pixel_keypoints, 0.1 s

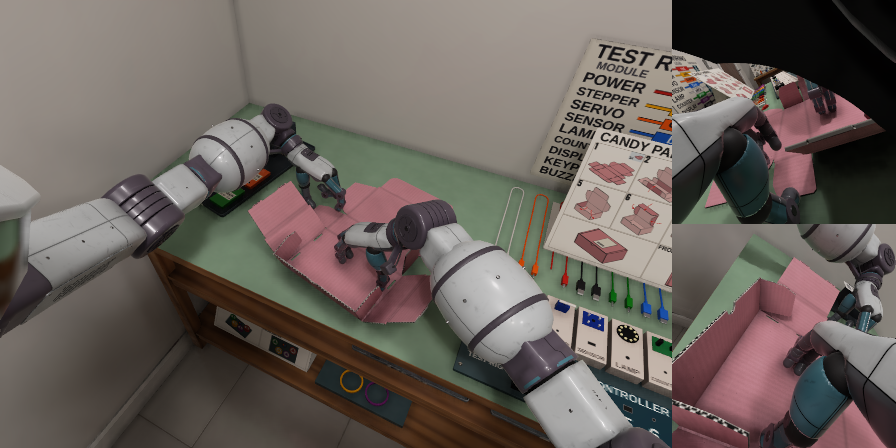R 60 104 920, -1 68 73, -72 -51 47, 91, tips 23 1 153, 28 114 154, 5 112 153. L -28 -45 1059, 22 85 48, -84 -8 53, 38, tips 22 -18 143, 22 -98 144, 9 -54 93. Base. Camera 1558, 1 -69 -72

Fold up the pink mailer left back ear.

R528530522541598521508562516t498502500i502498501m501501501 L479414505480475505501477501t500501501i500500500m500500500 B500500500
